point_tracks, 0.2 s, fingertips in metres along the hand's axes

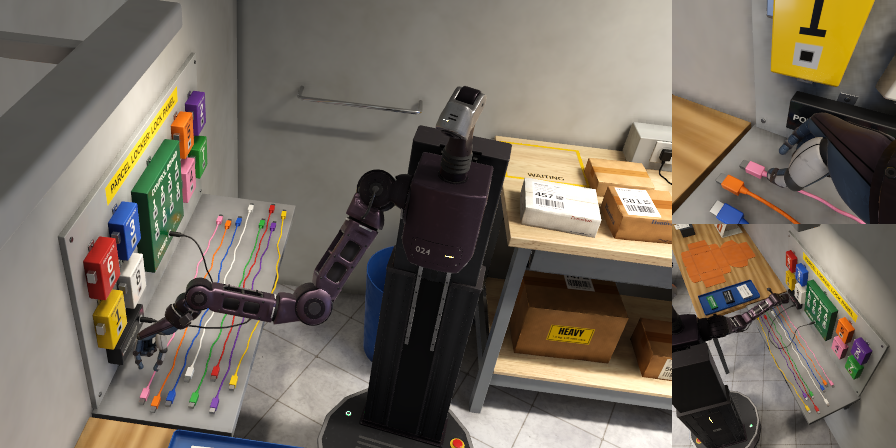R -430 324 1596, -11 99 6, -99 -12 2, 12, tips 13 22 105, 13 57 105, 6 36 62, -8 34 55, -18 33 50. Base. Camera 2152, 8 -80 -59
0: (152.9, 312.8, 1.589)
1: (154.5, 365.1, 1.596)
2: (140.8, 363.4, 1.597)
3 thumb: (0.013, 0.022, 0.105)
4 index: (0.013, 0.057, 0.105)
5 middle: (0.006, 0.036, 0.062)
6 ring: (-0.008, 0.034, 0.055)
7 little: (-0.018, 0.033, 0.050)
base: (0.000, 0.000, 0.000)

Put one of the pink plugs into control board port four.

0: (153.5, 316.9, 1.602)
1: (154.4, 369.1, 1.605)
2: (140.9, 367.4, 1.607)
7 little: (-0.018, 0.032, 0.049)
